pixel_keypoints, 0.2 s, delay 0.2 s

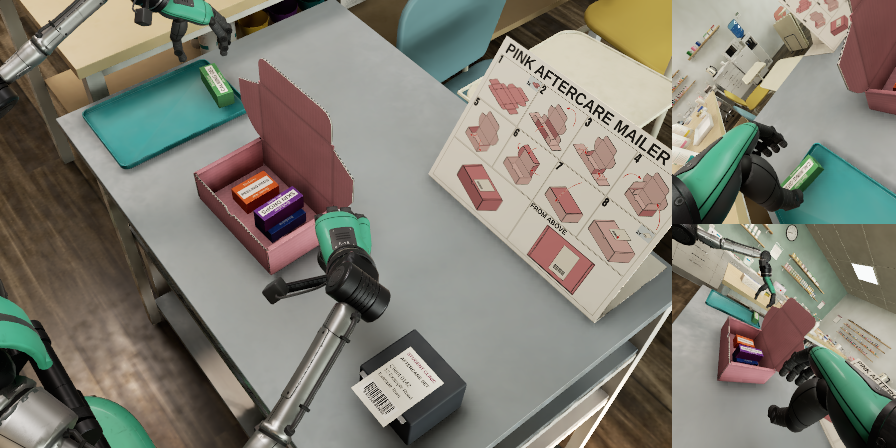R -11 42 1131, -5 29 96, -13 -95 28, 45, tips 15 17 124, 21 77 125, 4 76 125, -12 77 121, -27 79 109. L -265 -342 1480, 3 59 81, -97 22 -12, 65, tips 15 -7 125, 21 -87 126, 4 -87 125, -13 -87 122, -28 -89 109. Base. Camera 1895, 0 -63 -78

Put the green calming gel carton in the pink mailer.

R495507500494572499489507501t500500500i500500500m500500500r500500500l500500500 L368177553357260542398242551t500500500i500500500m500500500r500500500l500500500 B500500500
